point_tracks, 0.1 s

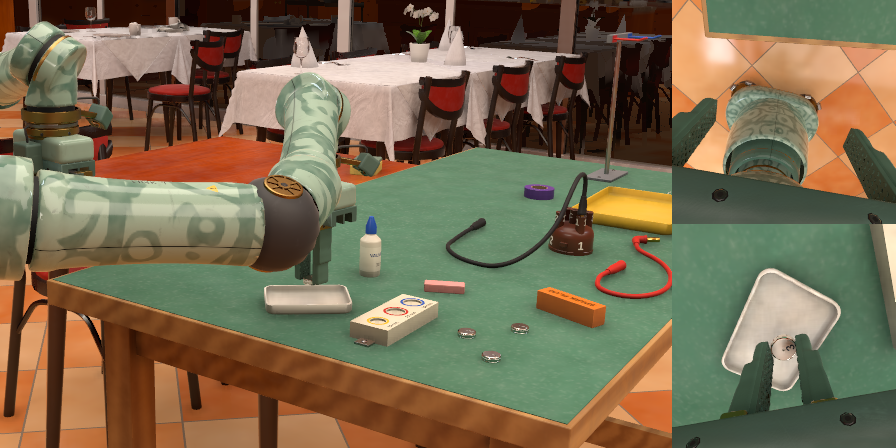R -31 61 1255, -2 97 25, 73 18 -66, 21. L -349 6 1221, -3 97 25, 73 19 -65, 110. Camera 426, 3 -97 -25
0: (311.3, 179.1, 1.225)
1: (299.2, 267.2, 1.268)
2: (322.0, 274.1, 1.241)
10: (51.3, 132.9, 1.191)
11: (85.3, 238.5, 1.179)
12: (28.4, 218.3, 1.264)

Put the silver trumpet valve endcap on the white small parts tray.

0: (307.3, 186.8, 1.228)
1: (297.6, 275.2, 1.269)
2: (314.7, 280.6, 1.249)
10: (51.2, 132.9, 1.191)
11: (85.3, 238.5, 1.179)
12: (28.4, 218.2, 1.264)
